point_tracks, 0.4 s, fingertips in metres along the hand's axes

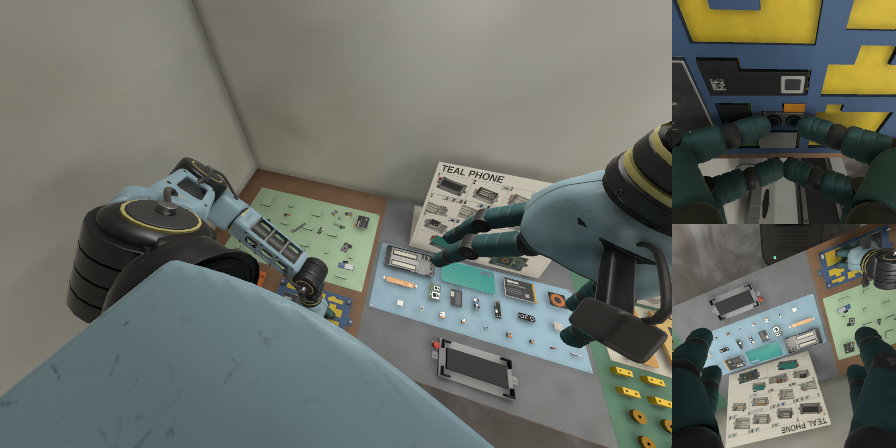R 181 59 236, 0 54 84, -80 -50 33, 112, tips 19 -66 131, 19 66 131, -19 66 131, -19 -66 131. L -73 294 659, -6 78 62, 96 21 -17, 17, tips 19 16 109, 19 -17 109, -19 -7 108, -19 6 108. Base. Camera 718, 0 -54 -84
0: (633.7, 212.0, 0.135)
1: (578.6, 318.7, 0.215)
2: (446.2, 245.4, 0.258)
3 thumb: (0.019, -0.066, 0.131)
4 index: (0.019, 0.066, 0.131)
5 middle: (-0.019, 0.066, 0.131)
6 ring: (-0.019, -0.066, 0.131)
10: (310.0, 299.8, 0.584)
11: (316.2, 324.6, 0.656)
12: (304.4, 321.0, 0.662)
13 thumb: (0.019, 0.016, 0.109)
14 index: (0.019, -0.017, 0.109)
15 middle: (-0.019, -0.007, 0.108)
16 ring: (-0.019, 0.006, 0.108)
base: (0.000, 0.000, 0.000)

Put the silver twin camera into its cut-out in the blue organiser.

0: (633.6, 211.8, 0.136)
1: (578.4, 318.4, 0.215)
2: (446.2, 245.1, 0.258)
10: (310.0, 299.7, 0.585)
11: (317.5, 325.0, 0.656)
12: (303.3, 320.7, 0.663)
13 thumb: (0.019, 0.021, 0.109)
14 index: (0.019, -0.022, 0.109)
15 middle: (-0.019, -0.012, 0.108)
16 ring: (-0.019, 0.011, 0.108)
